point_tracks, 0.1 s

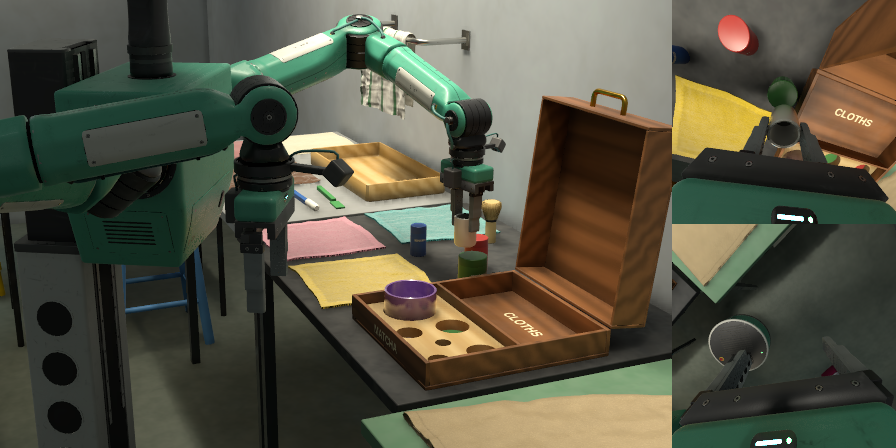R -81 70 1166, 1 95 30, -16 30 -94, 110. L 255 -3 1933, 2 96 29, 51 24 -82, 43. Base. Camera 732, -1 -95 -30
0: (264.0, 184.7, 1.130)
1: (278.7, 263.5, 1.228)
2: (254.3, 302.6, 1.105)
10: (465.9, 162.2, 1.897)
11: (474.6, 225.4, 1.906)
12: (454.7, 217.6, 1.959)
base: (0.000, 0.000, 0.000)

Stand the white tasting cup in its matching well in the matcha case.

0: (263.8, 184.8, 1.130)
1: (278.6, 263.7, 1.227)
2: (254.3, 302.7, 1.105)
10: (456.8, 168.5, 1.854)
11: (465.5, 233.0, 1.865)
12: (445.9, 225.2, 1.915)
